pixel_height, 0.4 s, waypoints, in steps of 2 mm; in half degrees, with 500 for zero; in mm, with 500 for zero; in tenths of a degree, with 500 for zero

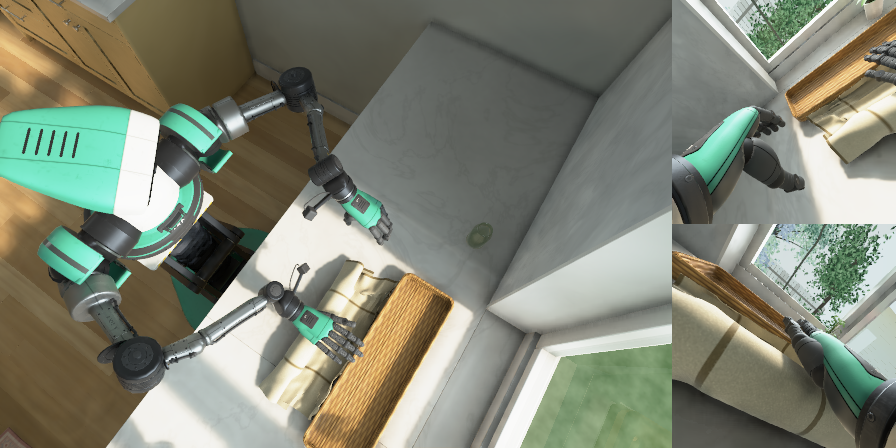R -25 1158 123, 41 87 -27, 72 -49 -49, 29, tips 56 104 74, 27 143 96, 5 153 102, -18 145 98, -40 123 85. L 55 1015 371, 9 99 -6, -84 11 54, 87, tips 15 4 124, 21 -98 126, 4 -98 125, -12 -97 121, -27 -95 107. Base. Camera 2082, -2 93 36, 100 2 0

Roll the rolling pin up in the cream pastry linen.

R328329456499500500500t500500500i500500501m500500500r500500501 L364230534500500500501i500500500m500499500r500500500l499497498
